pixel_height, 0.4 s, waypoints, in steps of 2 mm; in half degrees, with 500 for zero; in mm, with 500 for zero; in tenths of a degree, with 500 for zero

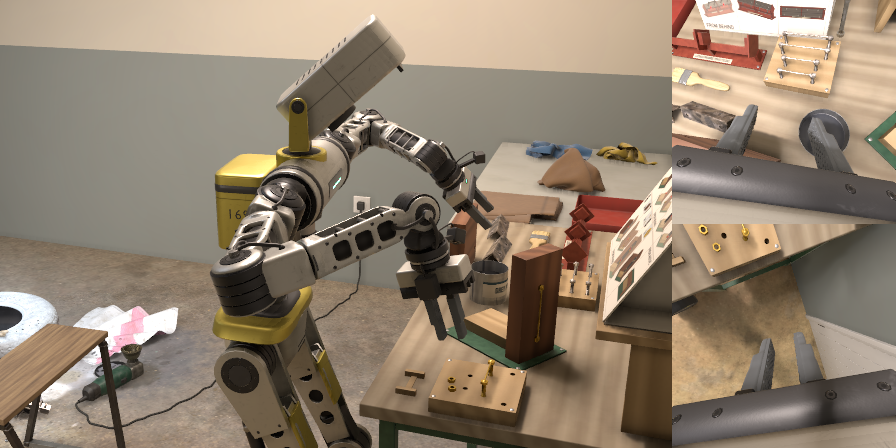R 184 614 1213, 30 95 -7, 85 -30 -43, 24. L 362 653 1903, 69 72 8, -21 31 -93, 60. Base. Camera 1667, 0 33 94, 100 0 0

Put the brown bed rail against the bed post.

R450330527 L473197518465425520500 B500500500
